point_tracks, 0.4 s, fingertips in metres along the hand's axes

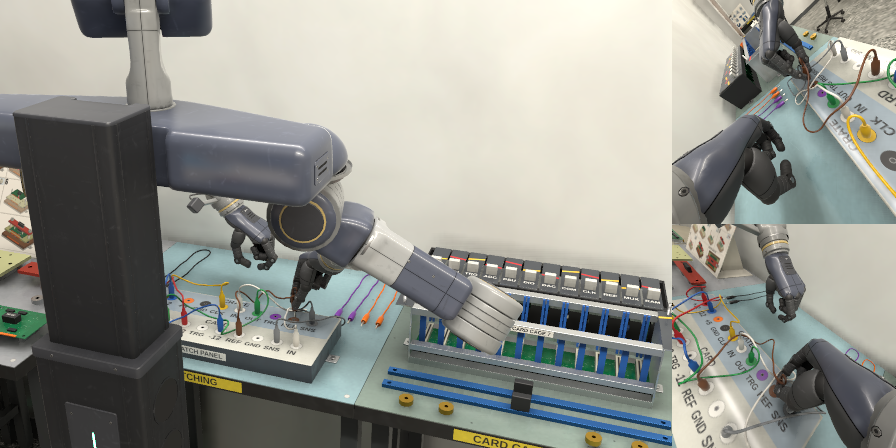R -80 150 1441, -39 87 29, -17 -38 91, 0, tips 14 37 124, 16 57 125, 7 45 63, -10 43 56, -22 42 51. L -175 98 1585, -1 92 39, -95 -13 29, 6, tips 18 -32 106, 18 -62 108, 6 -43 74, -10 -40 66, -21 -39 60. Base. Camera 787, 1 -92 -39
0: (317.6, 246.3, 1.406)
1: (295.2, 301.5, 1.432)
2: (293.9, 296.7, 1.451)
3 thumb: (0.014, 0.037, 0.124)
4 index: (0.016, 0.057, 0.125)
5 middle: (0.007, 0.045, 0.063)
6 ring: (-0.010, 0.043, 0.056)
7 little: (-0.022, 0.042, 0.051)
10: (252.1, 217.2, 1.538)
11: (248.5, 267.6, 1.588)
12: (259.3, 269.3, 1.581)
13 thumb: (0.018, -0.032, 0.106)
14 index: (0.018, -0.062, 0.108)
15 middle: (0.006, -0.043, 0.074)
16 ring: (-0.010, -0.040, 0.066)
17 little: (-0.021, -0.039, 0.060)
base: (0.000, 0.000, 0.000)

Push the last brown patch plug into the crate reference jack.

0: (317.7, 246.5, 1.409)
1: (294.6, 302.0, 1.432)
2: (293.2, 297.3, 1.450)
3 thumb: (0.018, 0.065, 0.111)
4 index: (0.022, 0.028, 0.110)
7 little: (-0.022, 0.042, 0.052)
10: (252.1, 217.1, 1.538)
11: (248.6, 267.5, 1.589)
12: (259.3, 269.3, 1.581)
17 little: (-0.021, -0.039, 0.059)
